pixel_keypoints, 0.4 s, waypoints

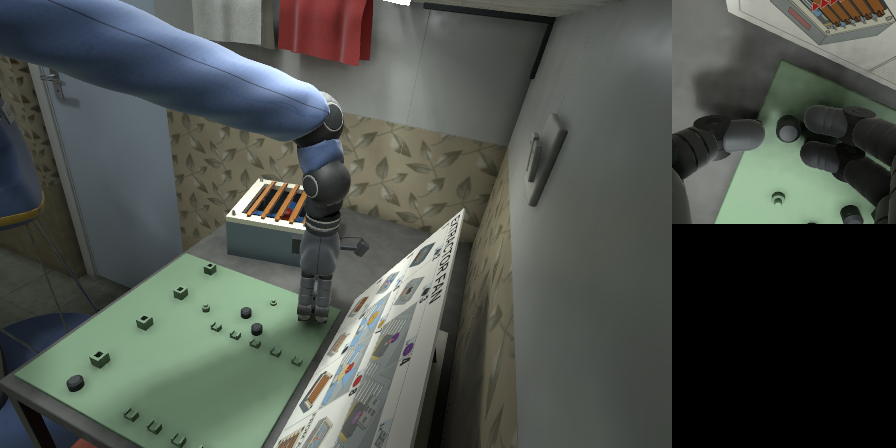R -42 158 726, -10 86 51, -4 50 -86, 27, tips 0 -26 159, 15 24 160, -15 24 160. Base. Camera 521, 11 -86 -50

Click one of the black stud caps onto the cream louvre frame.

R483546502479609498477631506t500504500i500496500m500495500 B500500500
